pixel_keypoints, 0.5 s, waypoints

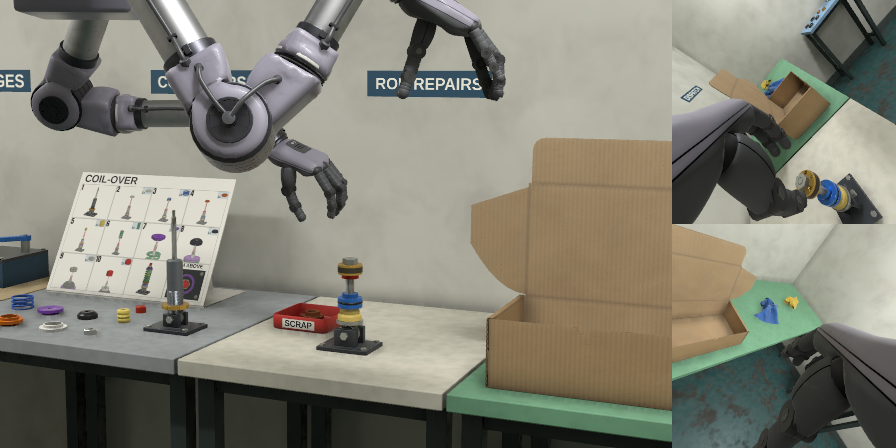R 146 -175 1415, 0 99 14, 99 -1 11, 96, tips 15 -12 123, 26 105 124, 5 106 125, -16 106 122, -40 102 103. L -35 -21 1940, 26 94 24, -87 12 48, 50, tips 15 -14 125, 23 -79 125, 5 -80 125, -14 -80 122, -35 -80 110. Base. Camera 1286, 0 -99 -14

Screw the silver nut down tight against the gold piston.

R612160500567299500653299500 L456387498459484498493476498t500500500i500500500m500500500r500500500l500500500 B500500500
